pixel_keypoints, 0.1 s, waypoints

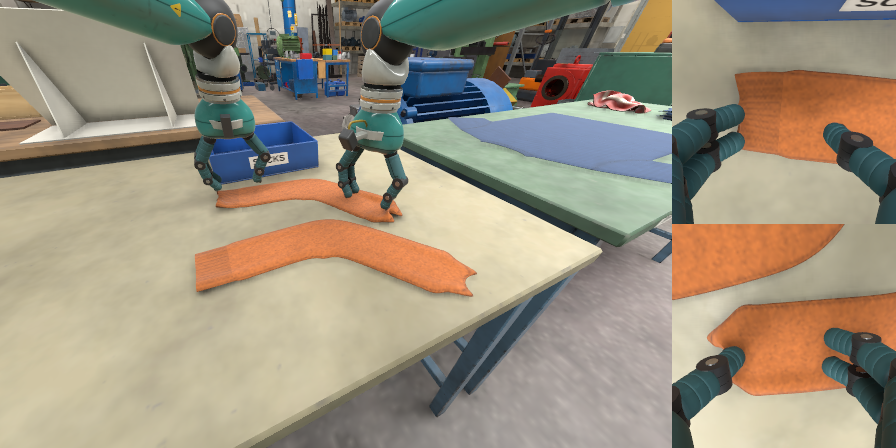R 60 -55 449, -3 80 60, -78 -39 49, 57, tips 0 -37 146, 12 37 147, -12 36 146. L -196 -91 475, -12 72 68, 92 -17 34, 57, tips 0 38 145, 12 -36 146, -12 -37 147. Base. Head 0 36. Camera 253, 0 -81 -59

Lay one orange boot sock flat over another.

R537359511548468509512446513t500499499i500500500m500501501 L392350527424436524381443521t500501500i500500500m500499500 B499500500 E498499
